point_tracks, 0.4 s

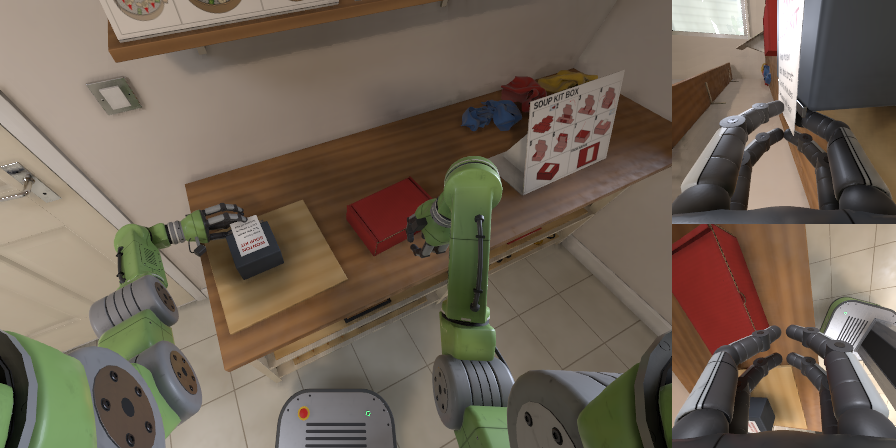R 198 40 682, -5 39 92, 24 90 -37, 5, tips 18 -10 147, 18 10 147, -18 10 146, -18 -10 146. L -273 -18 823, 87 -25 43, -19 64 75, 0, tips 18 8 147, 18 -7 148, -18 -7 147, -18 8 147. Base. Head 0 55. Camera 754, 0 -57 -82
0: (438.4, 219.2, 0.572)
1: (417.2, 235.1, 0.687)
2: (420.8, 244.7, 0.678)
3: (0.018, -0.010, 0.147)
4: (0.018, 0.010, 0.147)
5: (-0.018, 0.010, 0.146)
6: (-0.018, -0.010, 0.146)
10: (193.8, 227.3, 0.771)
11: (239.5, 218.9, 0.830)
12: (239.0, 214.3, 0.815)
13: (0.018, 0.008, 0.147)
14: (0.018, -0.007, 0.148)
15: (-0.018, -0.007, 0.147)
16: (-0.018, 0.008, 0.147)
base: (0.000, 0.000, 0.000)
head: (0.000, 0.961)

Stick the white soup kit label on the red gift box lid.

0: (438.5, 219.2, 0.572)
1: (417.3, 235.2, 0.687)
2: (420.9, 244.7, 0.678)
4: (0.018, 0.011, 0.147)
10: (193.9, 227.2, 0.772)
11: (239.6, 218.9, 0.830)
12: (239.1, 214.3, 0.815)
13: (0.018, -0.001, 0.142)
14: (0.018, 0.007, 0.140)
15: (-0.018, 0.006, 0.140)
16: (-0.018, -0.005, 0.140)
